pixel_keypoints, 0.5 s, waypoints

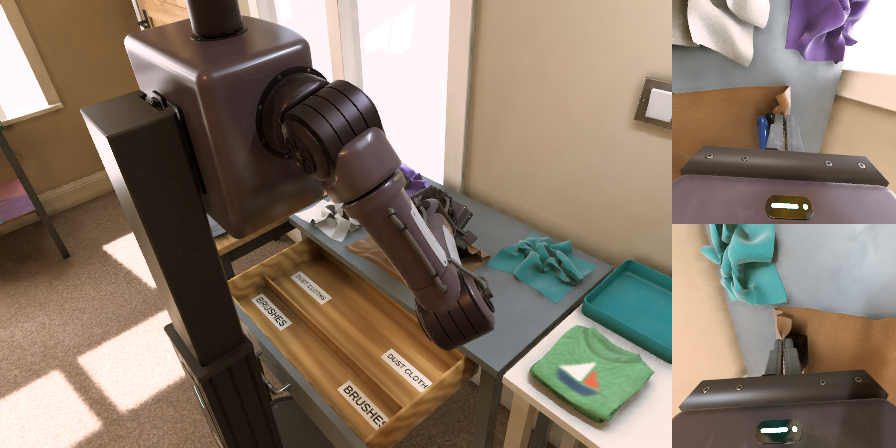R 301 44 1161, 54 40 75, -58 82 -2, 3. L 186 -42 1299, 54 40 74, 58 -81 2, 3. Base. Camera 1613, -10 -80 -59

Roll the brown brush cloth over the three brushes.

R604500499627522498620536499 L546449499570470500563484500 B500500500
